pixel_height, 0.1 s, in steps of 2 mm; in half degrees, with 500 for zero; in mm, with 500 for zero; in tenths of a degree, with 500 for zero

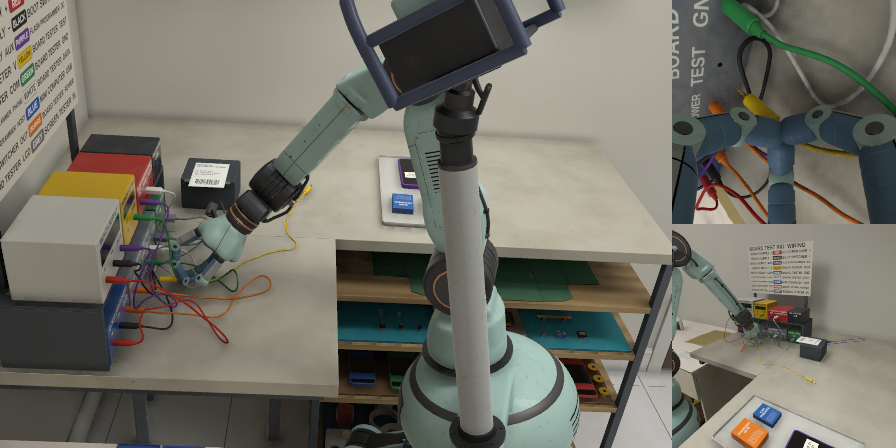R -237 805 1142, -67 72 -19, 74 65 -16, 0, tips 0 -9 133, 7 1 135, -7 1 135. Base. Camera 1683, 3 51 86, 100 -6 0

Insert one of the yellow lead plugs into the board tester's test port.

R181278439t500506496i489497492m512496490
